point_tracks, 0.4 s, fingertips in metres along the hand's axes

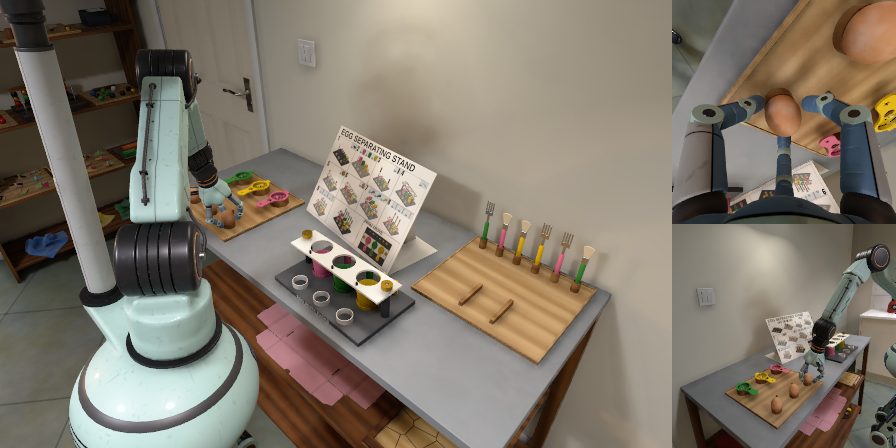R -341 -23 1371, 18 66 73, 49 -70 52, 48, tips 0 -33 146, 27 16 146, -27 16 146. Base. Camera 1596, -2 -83 -55
0: (211.8, 188.2, 1.283)
1: (219.5, 223.3, 1.353)
2: (233.0, 208.4, 1.388)
3 thumb: (0.000, -0.033, 0.146)
4 index: (0.027, 0.016, 0.146)
5 middle: (-0.027, 0.016, 0.146)
base: (0.000, 0.000, 0.000)

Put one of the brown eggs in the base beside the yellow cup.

0: (211.8, 188.1, 1.283)
1: (220.1, 222.5, 1.354)
2: (232.3, 208.9, 1.386)
3 thumb: (0.000, -0.029, 0.146)
4 index: (0.026, 0.015, 0.146)
5 middle: (-0.025, 0.014, 0.147)
